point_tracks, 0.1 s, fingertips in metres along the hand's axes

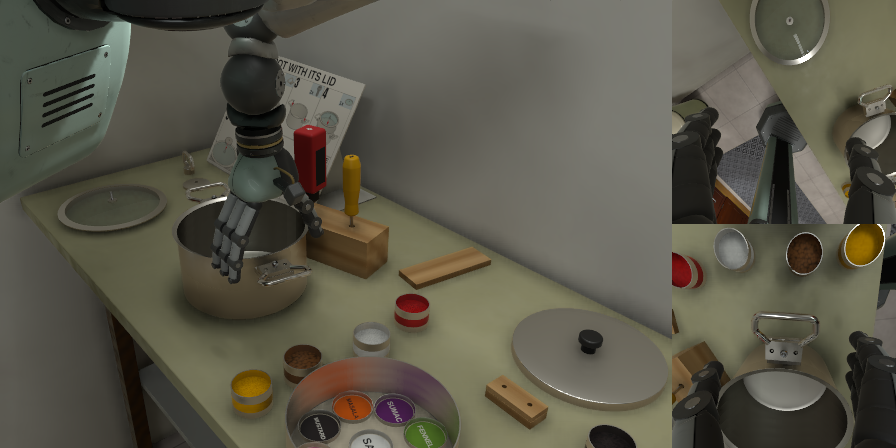R -89 30 893, 5 86 50, -80 34 -50, 126, tips 0 -74 145, 23 74 147, 0 74 147, -23 74 147. L -432 -201 996, -1 88 48, 100 -2 7, 126, tips 0 76 145, 23 -74 147, 0 -74 147, -23 -74 147. Base. Camera 588, 0 -88 -47
0: (262.1, 166.3, 0.833)
1: (314.2, 226.6, 0.929)
2: (225.0, 263.6, 0.857)
3 thumb: (0.000, -0.074, 0.145)
4 index: (0.023, 0.074, 0.147)
5 middle: (0.000, 0.074, 0.147)
6 ring: (-0.023, 0.074, 0.147)
10: (41.2, 13.8, 0.939)
11: (105.1, 93.2, 1.002)
12: (8.5, 94.1, 0.991)
13 thumb: (0.000, 0.076, 0.145)
14 index: (0.023, -0.074, 0.147)
15 middle: (0.000, -0.074, 0.147)
16 ring: (-0.023, -0.074, 0.147)
base: (0.000, 0.000, 0.000)

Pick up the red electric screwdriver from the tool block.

0: (262.4, 161.0, 0.832)
1: (312.1, 222.8, 0.927)
2: (227.1, 257.7, 0.857)
3 thumb: (0.000, -0.068, 0.145)
4 index: (0.023, 0.067, 0.147)
5 middle: (0.000, 0.066, 0.147)
6 ring: (-0.023, 0.067, 0.147)
10: (41.2, 13.8, 0.939)
11: (103.6, 93.2, 1.002)
12: (10.0, 94.1, 0.991)
13 thumb: (0.000, 0.069, 0.145)
14 index: (0.023, -0.067, 0.147)
15 middle: (0.000, -0.067, 0.147)
16 ring: (-0.023, -0.067, 0.147)
